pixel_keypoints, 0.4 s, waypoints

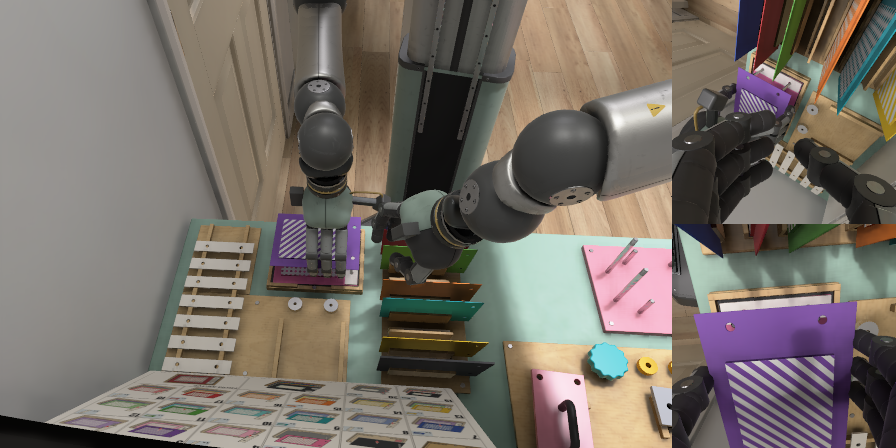R -11 29 851, 1 60 80, -6 80 -60, 106, tips 0 -65 146, 23 59 147, 0 59 147, -23 59 147. L 83 30 674, -31 22 93, 15 97 -18, 15, tips 0 17 145, 23 -16 147, 0 -16 146, -23 -16 146. Base. Camera 783, -2 -58 -82

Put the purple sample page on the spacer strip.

R490461508494489502489567514t500507502i500496501m500496501r500495500 L618418633597495603595461616t500500500i500500500m500500500r500500500 B500500500
